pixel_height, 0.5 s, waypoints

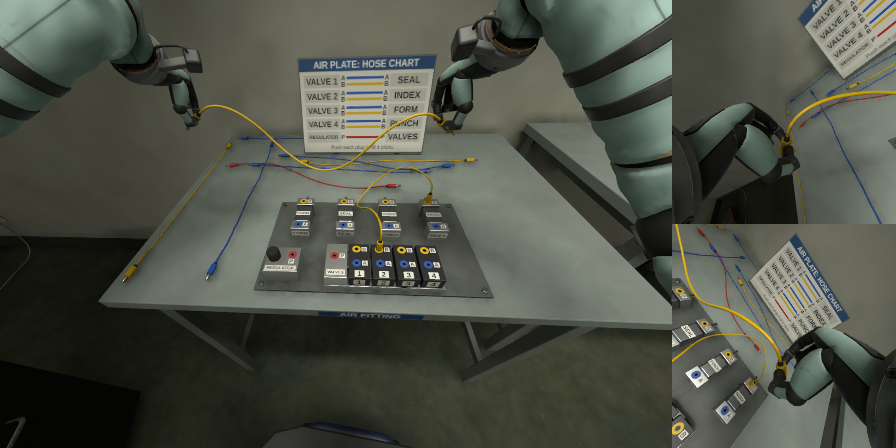R 175 167 376, 3 100 -4, -14 4 99, 3, tips 15 27 90, 16 48 92, 6 38 53. L -272 167 437, -5 99 11, 23 12 -97, 3, tips 15 -27 90, 15 -48 92, 6 -38 53. Base. Head 9 33. Camera 420, -2 72 69, 100 3 0

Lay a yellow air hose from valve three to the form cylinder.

R431155227494496547497t501508497i501492496m500500500 L239131230512491457497t501494497i501507496m500500500 B500500500
